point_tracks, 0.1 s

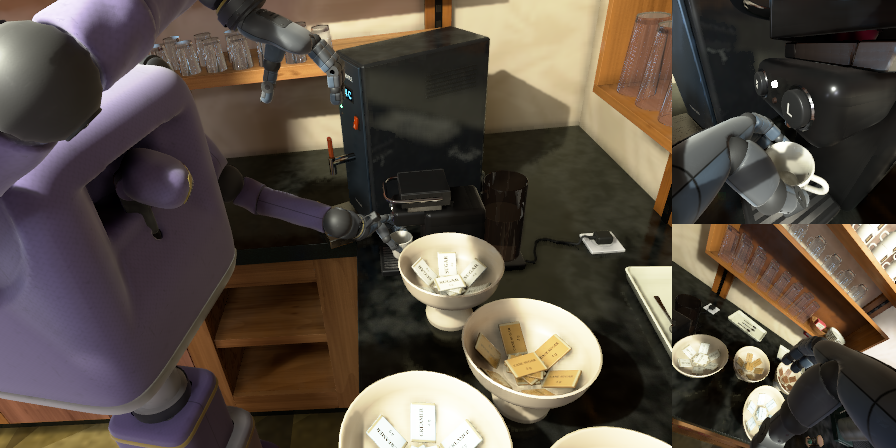R -47 -178 658, 11 83 55, 97 4 -25, 83, tips 17 -11 104, 26 92 107, 7 92 107. L 167 43 1267, 74 63 23, -23 56 -80, 51, tips 17 -6 105, 26 -73 106, 7 -73 106. Camera 1728, -11 -83 -55
0: (285.6, -3.2, 0.592)
1: (265.3, 93.5, 0.671)
2: (336.7, 91.2, 0.645)
3: (0.017, -0.011, 0.104)
4: (0.026, 0.092, 0.107)
5: (0.007, 0.092, 0.107)
10: (365.3, 210.4, 1.239)
11: (396.9, 247.6, 1.239)
12: (400.2, 231.6, 1.295)
13: (0.017, -0.006, 0.105)
14: (0.026, -0.073, 0.106)
15: (0.007, -0.073, 0.106)

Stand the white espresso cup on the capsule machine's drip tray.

0: (285.9, -3.2, 0.592)
1: (265.5, 93.4, 0.671)
2: (336.9, 91.2, 0.645)
10: (365.5, 210.9, 1.241)
11: (397.4, 246.3, 1.246)
12: (400.0, 233.6, 1.291)
13: (0.019, -0.024, 0.104)
14: (0.026, -0.061, 0.105)
15: (0.007, -0.067, 0.106)
